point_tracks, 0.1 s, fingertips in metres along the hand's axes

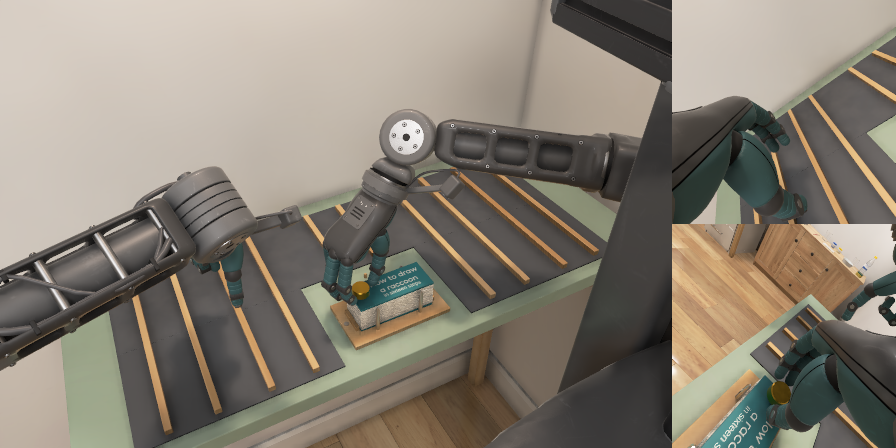R 35 89 795, 6 77 64, -78 43 -46, 31, tips 15 24 124, 23 69 125, 7 70 125, -10 40 66. L -145 74 746, 5 76 65, 42 58 -70, 61, tips 15 -9 124, 24 -85 125, 6 -85 125, -10 -40 66. Base. Camera 1469, -6 -77 -63
0: (356.9, 220.4, 0.718)
1: (372.8, 276.7, 0.806)
2: (345.7, 294.0, 0.783)
3 thumb: (0.015, 0.024, 0.124)
4 index: (0.023, 0.069, 0.125)
5 middle: (0.007, 0.070, 0.125)
6 ring: (-0.010, 0.040, 0.066)
10: (209.8, 208.8, 0.668)
11: (236.0, 298.3, 0.718)
12: (218.8, 259.4, 0.775)
13 thumb: (0.015, -0.009, 0.124)
14 index: (0.024, -0.085, 0.125)
15 middle: (0.006, -0.085, 0.125)
16 ring: (-0.010, -0.040, 0.066)
base: (0.000, 0.000, 0.000)

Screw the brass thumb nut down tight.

0: (356.3, 220.5, 0.718)
1: (365.4, 273.5, 0.812)
2: (351.8, 297.9, 0.777)
4 index: (0.024, 0.069, 0.125)
10: (209.5, 208.7, 0.668)
11: (235.8, 298.3, 0.718)
12: (218.5, 259.2, 0.775)
14 index: (0.024, -0.084, 0.125)
16 ring: (-0.010, -0.040, 0.067)
